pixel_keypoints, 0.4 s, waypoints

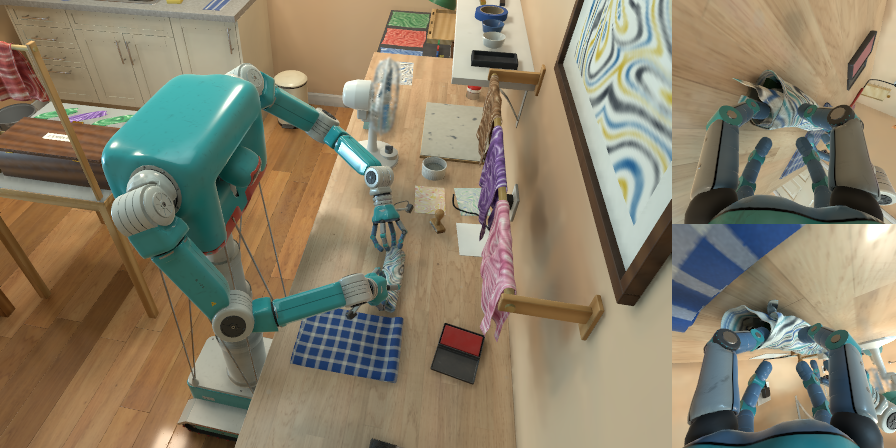R 134 180 1339, 42 10 90, -9 -99 15, 44, tips 0 -29 123, 29 0 123, 0 29 123, -29 0 123. L 165 68 1452, 16 99 -2, 90 -15 -41, 44, tips 0 28 123, 29 0 123, 0 -29 123, -28 0 123. Base. Camera 2011, -1 -73 -69

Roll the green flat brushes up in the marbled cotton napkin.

R531596506547606507545580505t500507498i500500500m500500500r500500500 L547477500562533499542537499t500500500i487500496m500500500r500500500 B500500500
